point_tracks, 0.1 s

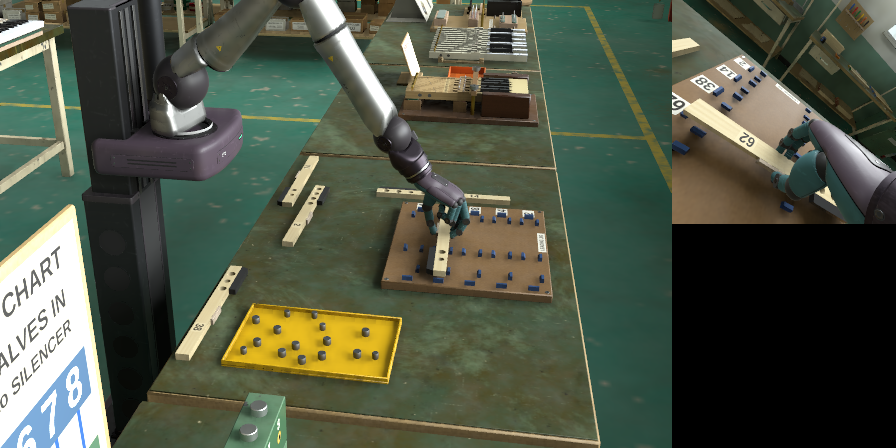R 227 12 1749, 0 91 42, 98 8 -17, 23, tips 15 26 124, 24 65 125, 6 65 125, -10 42 56, -22 42 51. Base. Camera 1621, 0 -91 -42
0: (446.2, 175.5, 1.698)
1: (432.6, 227.8, 1.752)
2: (453.4, 229.4, 1.745)
3: (0.015, 0.026, 0.124)
4: (0.024, 0.065, 0.125)
5: (0.006, 0.065, 0.125)
6: (-0.010, 0.042, 0.056)
7: (-0.022, 0.042, 0.051)
base: (0.000, 0.000, 0.000)

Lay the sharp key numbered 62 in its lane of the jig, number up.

0: (445.9, 180.4, 1.702)
1: (435.9, 232.6, 1.756)
2: (449.5, 233.7, 1.751)
3: (0.017, 0.050, 0.117)
4: (0.022, 0.053, 0.122)
5: (0.005, 0.055, 0.121)
6: (-0.010, 0.042, 0.057)
